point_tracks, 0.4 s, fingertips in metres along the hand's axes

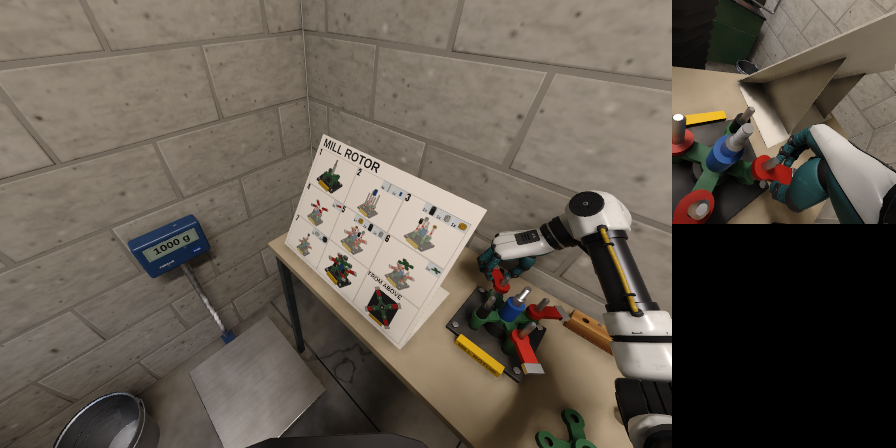R 388 121 632, 0 72 70, -97 -16 17, 23, tips 15 26 124, 23 63 125, 6 66 125, -10 43 57, -22 41 53. Base. Camera 622, 0 -74 -67
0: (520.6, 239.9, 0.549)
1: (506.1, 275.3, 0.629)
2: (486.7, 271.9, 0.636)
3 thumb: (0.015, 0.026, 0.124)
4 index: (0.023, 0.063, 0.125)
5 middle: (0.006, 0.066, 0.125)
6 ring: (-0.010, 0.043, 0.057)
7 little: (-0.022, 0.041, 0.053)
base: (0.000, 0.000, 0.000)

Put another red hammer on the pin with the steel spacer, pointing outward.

0: (525.1, 233.3, 0.535)
1: (510.3, 270.3, 0.615)
2: (489.5, 266.6, 0.623)
3 thumb: (0.015, 0.024, 0.124)
4 index: (0.023, 0.065, 0.125)
5 middle: (0.006, 0.068, 0.126)
6 ring: (-0.011, 0.042, 0.058)
